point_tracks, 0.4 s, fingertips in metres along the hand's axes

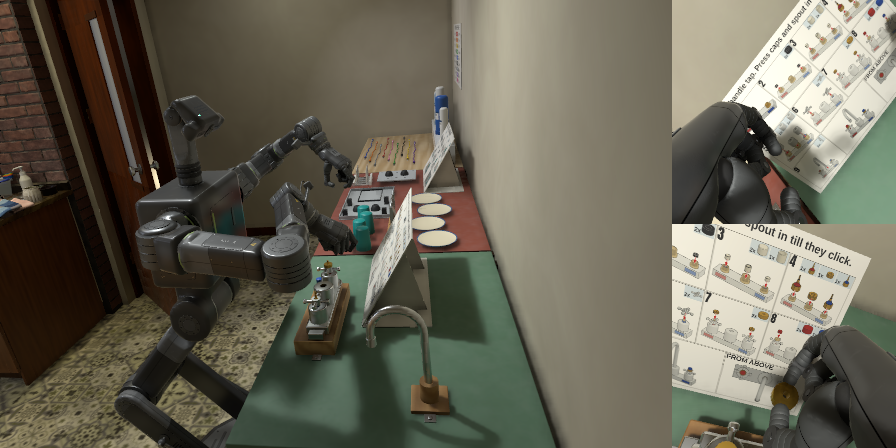R 14 80 1310, 20 77 60, 94 2 -33, 10, tips 17 29 107, 18 63 108, 6 45 62, -10 43 56, -22 41 51. L 12 -116 1540, 11 93 36, -86 -9 50, 19, tips 17 -23 107, 17 -71 108, 7 -43 74, -10 -40 66, -21 -39 60. Base. Camera 747, -11 -92 -36
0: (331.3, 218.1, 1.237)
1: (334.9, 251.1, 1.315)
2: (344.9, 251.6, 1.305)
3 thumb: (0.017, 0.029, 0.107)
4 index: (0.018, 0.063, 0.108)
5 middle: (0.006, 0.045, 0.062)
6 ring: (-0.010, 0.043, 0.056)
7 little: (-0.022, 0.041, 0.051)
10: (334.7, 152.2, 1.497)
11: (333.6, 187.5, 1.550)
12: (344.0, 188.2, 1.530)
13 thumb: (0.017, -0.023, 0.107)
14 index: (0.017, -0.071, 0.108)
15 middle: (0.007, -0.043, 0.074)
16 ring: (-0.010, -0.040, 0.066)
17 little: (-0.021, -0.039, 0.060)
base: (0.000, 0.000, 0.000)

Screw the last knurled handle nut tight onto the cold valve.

0: (330.8, 218.0, 1.237)
1: (336.0, 251.1, 1.313)
2: (342.8, 251.4, 1.306)
3 thumb: (0.017, 0.035, 0.103)
4 index: (0.019, 0.054, 0.104)
7 little: (-0.021, 0.041, 0.051)
10: (334.3, 152.1, 1.496)
11: (333.2, 187.4, 1.549)
12: (343.5, 188.1, 1.530)
16 ring: (-0.010, -0.041, 0.066)
base: (-0.030, -0.101, 0.010)
